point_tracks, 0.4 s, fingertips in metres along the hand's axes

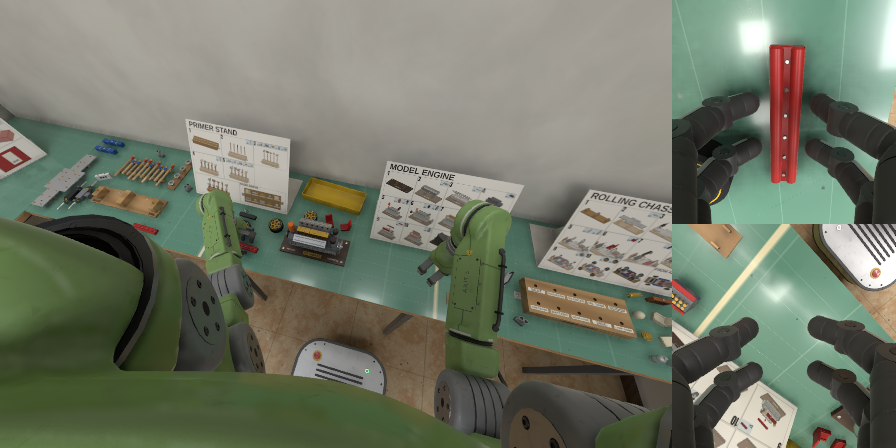R 278 132 678, 0 53 85, -87 43 -26, 33, tips 19 -25 146, 18 24 147, -18 25 146, -18 -25 147. L -348 79 916, 0 53 85, -33 80 -49, 34, tips 19 25 147, 18 -25 147, -18 -24 146, -18 25 146. Base. Camera 839, 0 -52 -85
0: (452.4, 252.1, 0.576)
1: (442.0, 265.9, 0.685)
2: (427.5, 275.0, 0.671)
3 thumb: (0.019, -0.025, 0.146)
4 index: (0.018, 0.024, 0.147)
5 middle: (-0.018, 0.025, 0.146)
6 ring: (-0.018, -0.025, 0.147)
10: (230.7, 227.8, 0.814)
11: (238.6, 250.2, 0.903)
12: (246.1, 238.1, 0.930)
13 thumb: (0.019, 0.025, 0.147)
14 index: (0.018, -0.025, 0.147)
15 middle: (-0.018, -0.024, 0.146)
16 ring: (-0.018, 0.025, 0.146)
base: (0.000, 0.000, 0.000)

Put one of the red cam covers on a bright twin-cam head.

0: (452.2, 252.0, 0.576)
1: (441.9, 265.8, 0.685)
2: (427.4, 275.0, 0.671)
4 index: (0.018, 0.025, 0.146)
6 ring: (-0.018, -0.024, 0.147)
10: (230.8, 227.9, 0.815)
11: (239.8, 248.6, 0.907)
12: (245.2, 239.9, 0.927)
13 thumb: (0.019, 0.016, 0.145)
14 index: (0.018, -0.015, 0.145)
15 middle: (-0.018, -0.015, 0.145)
16 ring: (-0.018, 0.014, 0.145)
